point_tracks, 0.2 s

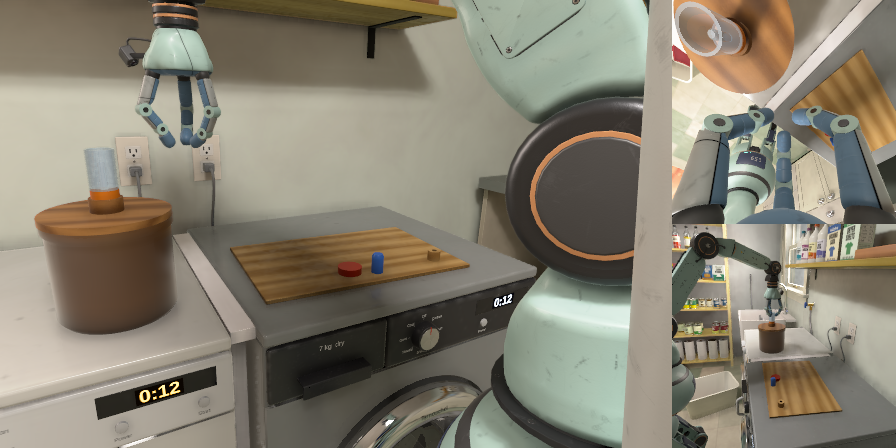R -227 -128 638, -3 96 29, 75 -17 63, 24, tips 0 -22 145, 17 10 144, -17 10 144. Base. Camera 328, 2 -96 -28
0: (177.3, 51.3, 0.603)
1: (168.5, 138.1, 0.624)
2: (197.5, 136.9, 0.652)
3: (0.000, -0.022, 0.145)
4: (0.017, 0.010, 0.144)
5: (-0.017, 0.010, 0.144)
base: (0.000, 0.000, 0.000)

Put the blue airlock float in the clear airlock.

0: (213.2, 68.9, 0.625)
1: (200.8, 152.5, 0.643)
2: (233.4, 150.1, 0.678)
3: (0.000, -0.026, 0.146)
4: (0.022, 0.012, 0.146)
5: (-0.022, 0.012, 0.146)
